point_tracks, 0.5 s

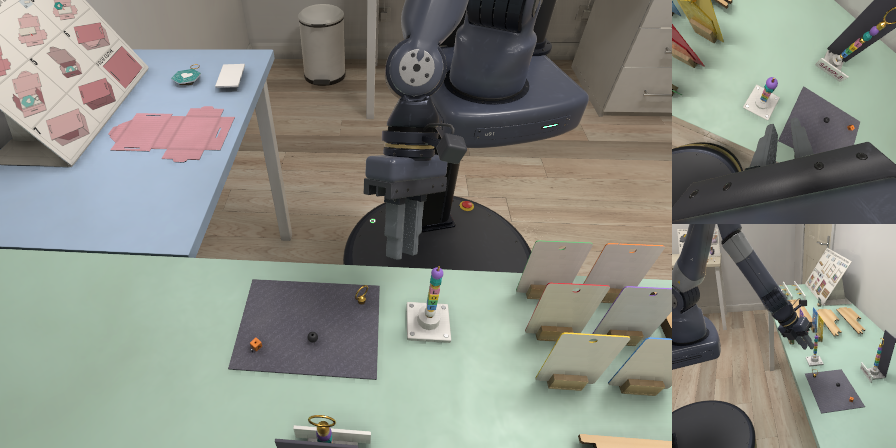R 88 31 597, -3 97 23, -75 13 -65, 22. Camera 566, -4 -69 -72
0: (407.4, 155.4, 0.569)
1: (411.2, 243.5, 0.610)
2: (390.9, 248.7, 0.583)

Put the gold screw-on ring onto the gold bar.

0: (368.0, 176.1, 0.566)
1: (378.3, 253.3, 0.629)
2: (378.0, 266.0, 0.596)
